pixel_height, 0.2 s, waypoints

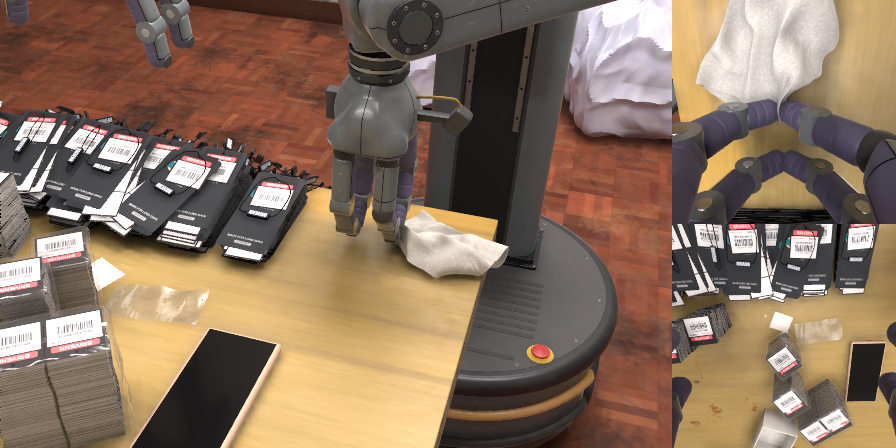R -229 287 704, 0 100 0, 95 0 -31, 151, tips 22 -87 176, 22 87 176, -22 87 176, -22 -87 176. L 43 516 721, 0 100 0, -32 0 -95, 0, tips 22 5 176, 22 -13 175, -22 -6 176, -22 6 176. Camera 547, 0 58 81, 100 0 0

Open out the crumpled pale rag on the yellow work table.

R083026261 L374184078500500500500t500468479i500546470m500546467r500454466
